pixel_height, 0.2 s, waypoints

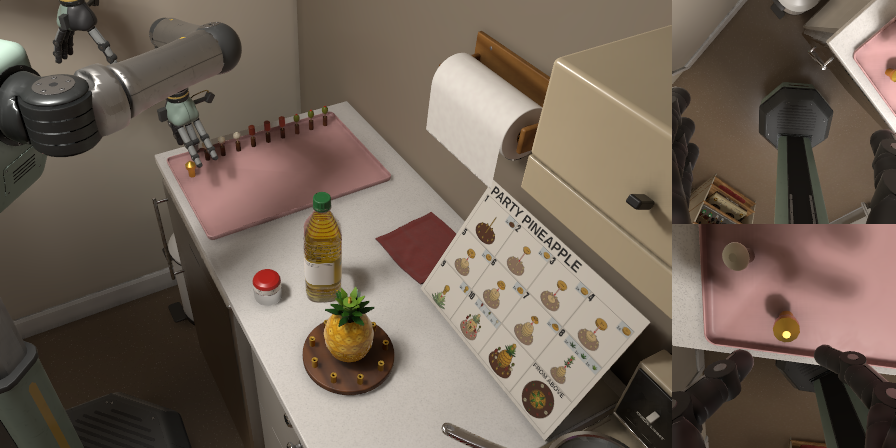R -388 1010 1392, 0 100 1, 65 0 -76, 45, tips 0 -32 145, 23 102 130, 0 30 147, -23 101 131. L -615 805 1476, 0 100 0, 94 0 -33, 126, tips 0 76 145, 23 -74 147, 0 -74 147, -23 -74 147. Base. Camera 1113, 0 68 73, 100 0 0

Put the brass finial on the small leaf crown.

R187147094501499500500t500500500i500502499m500500500r500503497 L088057308 B500500500
